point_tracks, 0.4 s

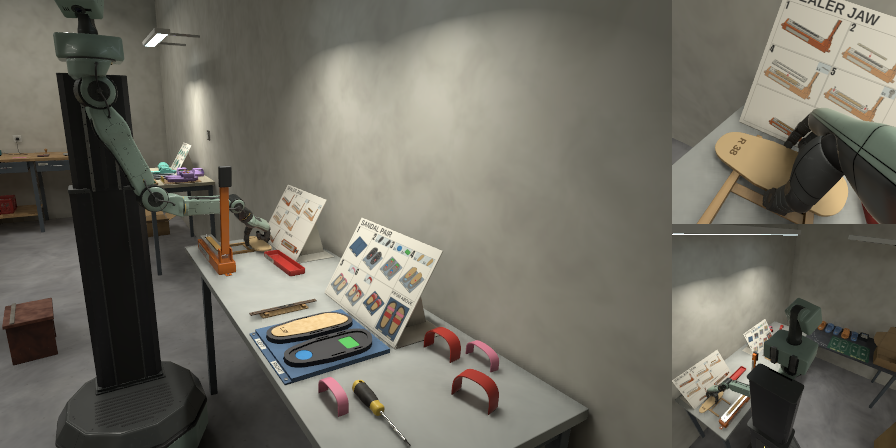R -373 84 2055, -16 85 51, 88 -11 46, 49, tips 20 9 149, 19 102 150, 8 52 82, -13 48 74. Base. Camera 644, 1 -97 -26
0: (258.1, 219.1, 1.994)
1: (249.3, 241.6, 2.039)
2: (263.3, 239.7, 2.071)
3: (0.020, 0.009, 0.149)
4: (0.019, 0.102, 0.150)
5: (0.008, 0.052, 0.082)
6: (-0.013, 0.048, 0.074)
base: (0.000, 0.000, 0.000)

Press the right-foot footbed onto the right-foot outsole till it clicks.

0: (258.1, 215.6, 1.990)
1: (250.8, 238.0, 2.039)
2: (261.8, 236.5, 2.063)
3: (0.020, 0.023, 0.148)
4: (0.021, 0.088, 0.149)
5: (0.008, 0.053, 0.077)
6: (-0.013, 0.050, 0.069)
